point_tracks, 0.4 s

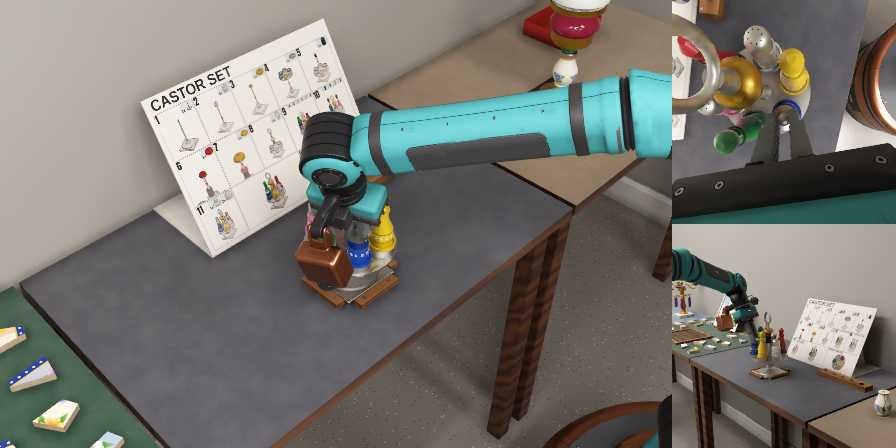R 33 5 1277, 17 47 87, 91 26 -32, 13. Camera 1009, -2 -75 -66
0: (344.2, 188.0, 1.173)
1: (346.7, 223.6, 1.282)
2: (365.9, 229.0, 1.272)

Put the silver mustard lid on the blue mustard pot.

0: (344.2, 188.2, 1.173)
1: (343.7, 223.0, 1.284)
2: (368.7, 230.1, 1.271)
